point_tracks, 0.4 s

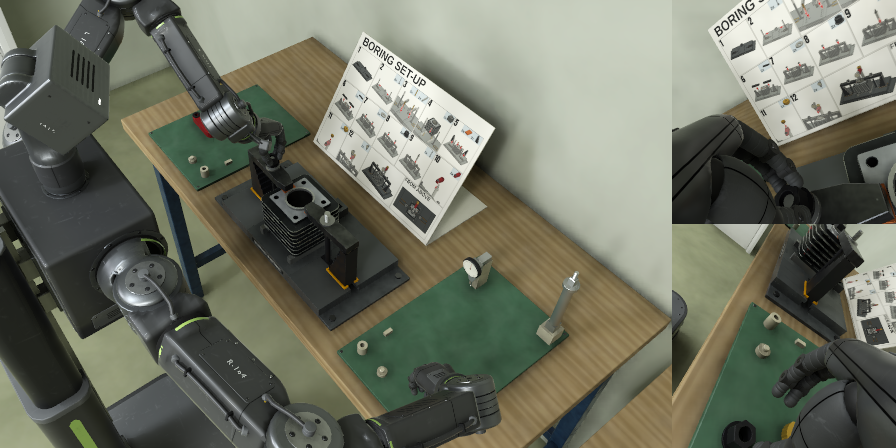R 153 307 1177, 0 65 76, -37 -71 60, 37, tips 12 15 105, 20 63 105, 5 64 105, -8 34 56, -18 33 50. L -129 -140 1416, 7 66 75, -51 67 -54, 14, tips 13 -23 104, 20 -47 105, 5 -53 105, -8 -36 47, -18 -35 43. Base. Camera 1162, 0 -65 -76
0: (431.3, 366.6, 1.085)
1: (431.0, 414.4, 1.160)
2: (416.4, 386.1, 1.194)
3: (0.012, 0.015, 0.105)
4: (0.020, 0.063, 0.105)
5: (0.005, 0.064, 0.105)
6: (-0.008, 0.034, 0.056)
7: (-0.018, 0.033, 0.050)
10: (264.5, 110.6, 1.327)
11: (268.5, 160.8, 1.407)
12: (277.7, 150.7, 1.426)
13: (0.013, -0.023, 0.104)
14: (0.020, -0.047, 0.105)
15: (0.005, -0.053, 0.105)
16: (-0.008, -0.036, 0.047)
17: (-0.018, -0.035, 0.043)
base: (0.000, 0.000, 0.000)

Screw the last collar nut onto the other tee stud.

0: (431.0, 368.7, 1.090)
1: (429.2, 416.7, 1.164)
2: (417.7, 387.5, 1.199)
3: (0.012, 0.014, 0.105)
5: (0.005, 0.064, 0.106)
6: (-0.008, 0.033, 0.055)
10: (264.7, 111.1, 1.328)
11: (270.5, 159.2, 1.412)
12: (276.0, 153.2, 1.423)
13: (0.014, -0.033, 0.102)
14: (0.019, -0.043, 0.104)
15: (0.005, -0.049, 0.103)
16: (-0.008, -0.036, 0.048)
17: (-0.018, -0.035, 0.042)
